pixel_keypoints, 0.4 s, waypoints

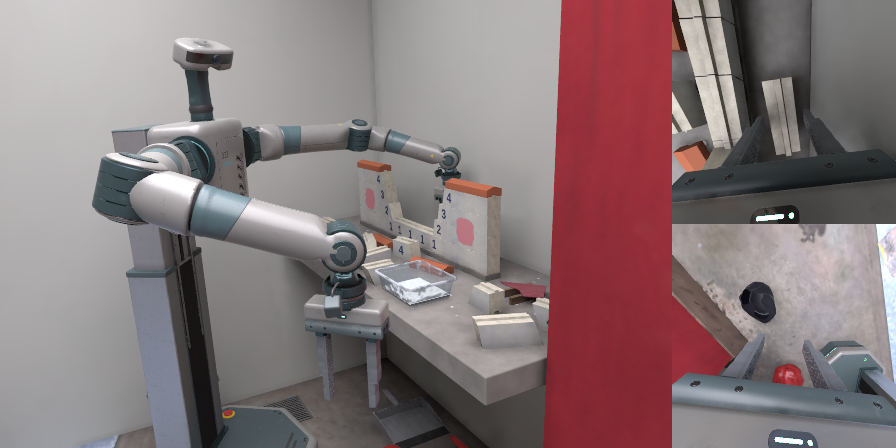R 26 284 867, 6 97 24, -93 -3 36, 67. L 434 15 1892, 14 95 29, 86 -26 43, 67. Base. Camera 592, -6 -97 -25

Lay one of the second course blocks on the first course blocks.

R510654500 L615473505626515505608524505 B500500500
